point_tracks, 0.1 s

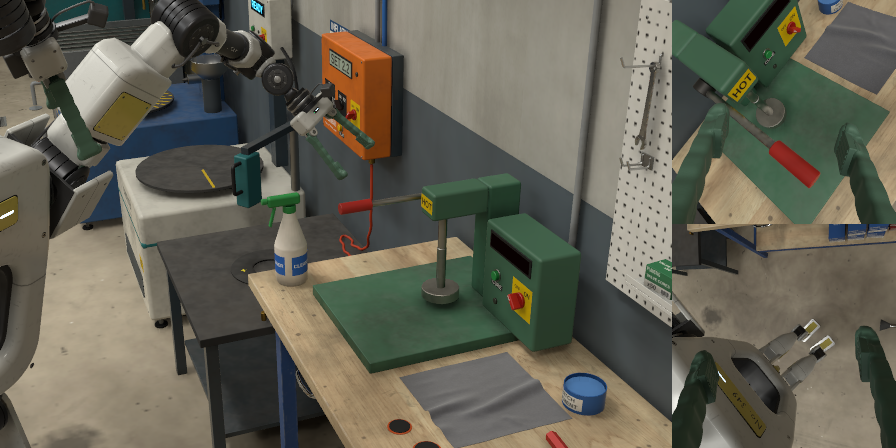R -382 -145 1298, 13 66 74, 51 60 -62, 124. L 42 -152 2066, 69 70 15, -56 66 -49, 97. Camera 2064, -1 -91 -42
0: (40.6, 56.9, 1.209)
1: (55.6, 97.6, 1.343)
2: (88.3, 150.2, 1.254)
10: (316.8, 119.4, 2.047)
11: (338.8, 173.2, 2.037)
12: (367.1, 141.1, 2.095)

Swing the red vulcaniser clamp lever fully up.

0: (40.3, 56.9, 1.209)
1: (55.4, 97.6, 1.343)
2: (88.0, 150.1, 1.254)
10: (315.7, 121.1, 2.049)
11: (342.3, 172.3, 2.038)
12: (364.0, 142.0, 2.106)
